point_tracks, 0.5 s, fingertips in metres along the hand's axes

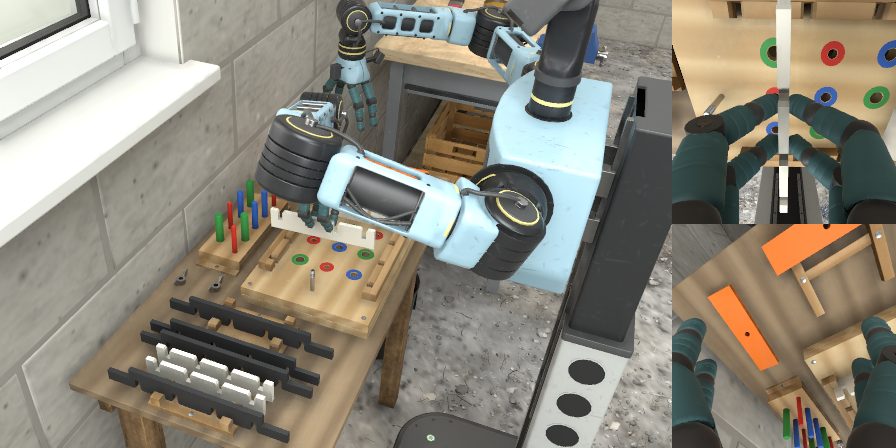R 28 -254 1529, -4 81 59, 62 48 -61, 112, tips 19 -66 131, 19 66 131, -19 66 131, -19 -66 131. L -27 -6 1260, -1 82 57, 36 -53 77, 2, tips 19 9 130, 19 -9 130, -19 -9 131, -19 9 130. Base. Camera 836, 4 -81 -59
0: (350.3, 60.5, 1.458)
1: (329.3, 100.1, 1.569)
2: (366.3, 122.2, 1.488)
3 thumb: (0.019, -0.066, 0.131)
4 index: (0.019, 0.066, 0.131)
5 middle: (-0.019, 0.066, 0.131)
6 ring: (-0.019, -0.066, 0.131)
10: (320.2, 163.6, 1.192)
11: (322.9, 216.6, 1.269)
12: (318.5, 222.8, 1.252)
13 thumb: (0.019, 0.009, 0.130)
14 index: (0.019, -0.009, 0.130)
15 middle: (-0.019, -0.009, 0.131)
16 ring: (-0.019, 0.009, 0.130)
base: (0.000, 0.000, 0.000)

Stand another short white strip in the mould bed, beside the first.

0: (350.3, 60.5, 1.458)
1: (329.3, 100.1, 1.569)
2: (366.4, 122.2, 1.488)
10: (347.3, 156.0, 1.271)
11: (348.9, 206.5, 1.347)
12: (345.4, 211.7, 1.332)
13 thumb: (0.019, -0.004, 0.124)
14 index: (0.019, 0.011, 0.119)
15 middle: (-0.019, 0.013, 0.118)
16 ring: (-0.019, -0.011, 0.119)
